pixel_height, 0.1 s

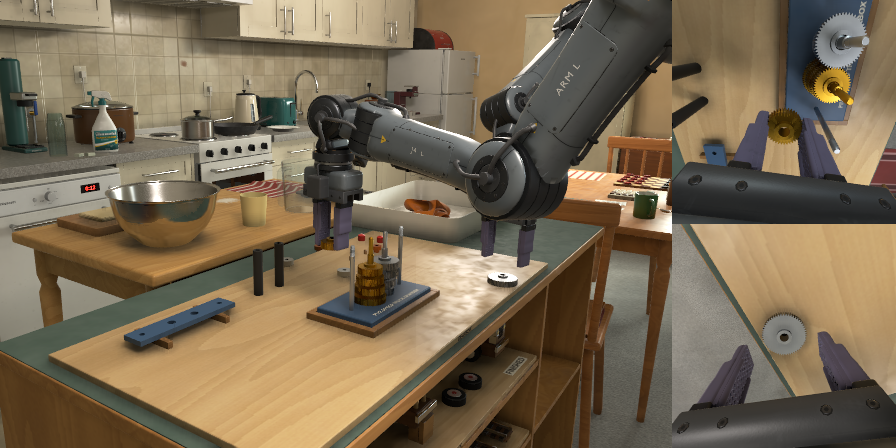R 339 355 1160, -1 100 0, -63 -1 77, 73. L -4 284 1010, -1 100 0, 72 1 -70, 35. Base. Camera 425, 0 25 97, 100 -1 0

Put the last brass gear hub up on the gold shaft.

R504254070 L351225168500508499488 B500500500
